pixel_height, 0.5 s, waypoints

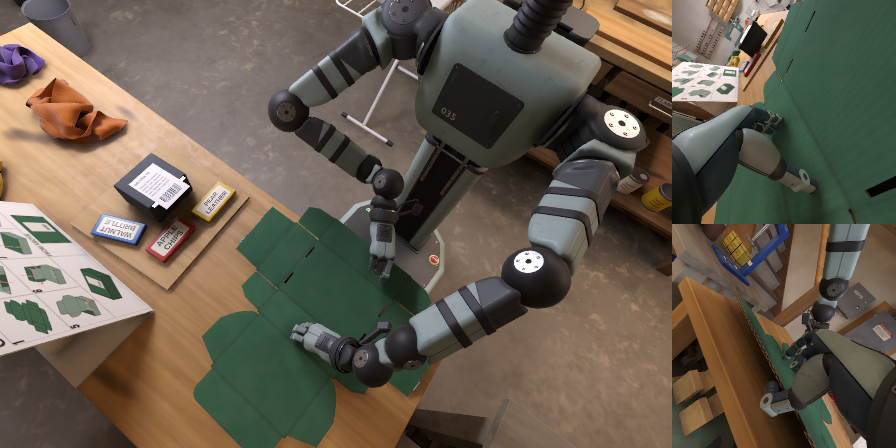R 184 743 254, -5 89 -45, -7 -45 -89, 29, tips 14 11 91, 13 67 91, 5 37 62, -9 34 56. L 49 792 104, -3 100 1, 86 3 -51, 81, tips 11 11 103, 18 -89 104, 3 -90 105, -11 -90 102. Base. Camera 805, 10 89 44, 99 -11 0

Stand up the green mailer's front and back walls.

R376273129503492499499t498501499i500500501m501500500r500499500 L319340004500500498500t501499500m499499502 B500500500
